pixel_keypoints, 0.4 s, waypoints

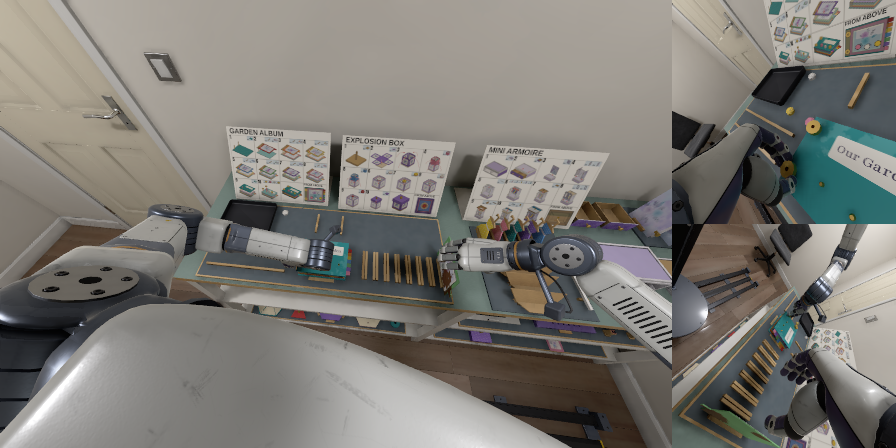R 326 109 593, 6 25 97, -99 -8 8, 60, tips 15 9 125, 21 84 125, 4 84 125, -12 85 122, -27 87 109. L -120 131 764, 0 57 82, 82 47 -33, 19, tips 15 -30 124, 24 -64 125, 6 -64 125, -10 -40 63, -21 -39 57. Base. Head 21 55. Camera 769, 0 -58 -82

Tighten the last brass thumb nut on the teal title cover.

R647554500635562500607558499t500500500i500500500m500500500r500500500l500500500 L459529501465560501464550501t501485495i499508498m499509497r500500495l501499497 B500500500 E500500
